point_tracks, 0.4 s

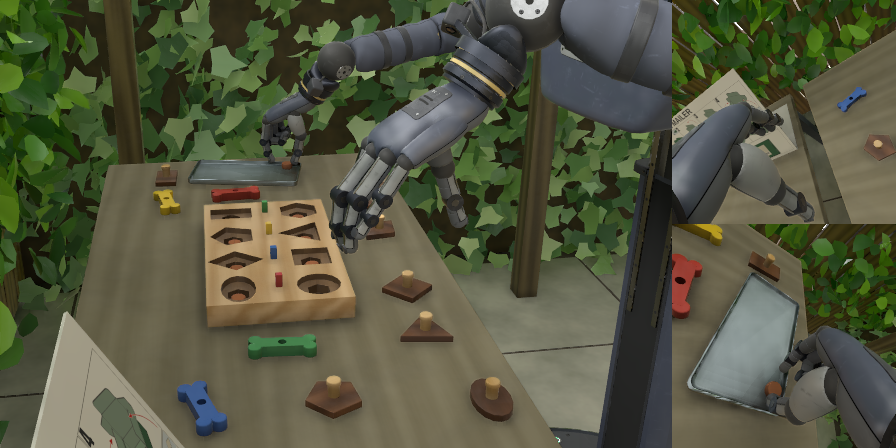R -106 -133 1711, -1 91 40, -98 -9 18, 17, tips 16 24 125, 15 70 126, 7 44 74, -10 40 66, -22 39 60. L 61 -1 804, -1 92 40, 95 -12 29, 96, tips 15 12 123, 21 -106 124, 4 -106 125, -13 -107 122, -28 -104 102. Base. Camera 594, 1 -92 -40
0: (280.7, 97.4, 1.663)
1: (291.0, 156.8, 1.708)
2: (272.7, 155.5, 1.714)
3: (0.016, 0.024, 0.125)
4: (0.015, 0.070, 0.126)
5: (0.007, 0.044, 0.074)
6: (-0.010, 0.040, 0.066)
7: (-0.022, 0.039, 0.060)
10: (405.2, 97.2, 0.756)
11: (456.5, 214.9, 0.821)
12: (341.5, 230.0, 0.787)
13: (0.015, 0.012, 0.123)
14: (0.021, -0.106, 0.124)
15: (0.004, -0.106, 0.125)
16: (-0.013, -0.107, 0.122)
17: (-0.028, -0.104, 0.102)
base: (0.000, 0.000, 0.000)

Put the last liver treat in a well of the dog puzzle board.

0: (279.0, 96.7, 1.663)
1: (289.3, 156.1, 1.708)
2: (271.1, 154.8, 1.715)
3: (0.015, 0.023, 0.125)
4: (0.015, 0.069, 0.126)
5: (0.006, 0.044, 0.074)
7: (-0.021, 0.039, 0.060)
10: (405.4, 97.1, 0.756)
11: (456.6, 214.7, 0.821)
12: (341.6, 229.9, 0.787)
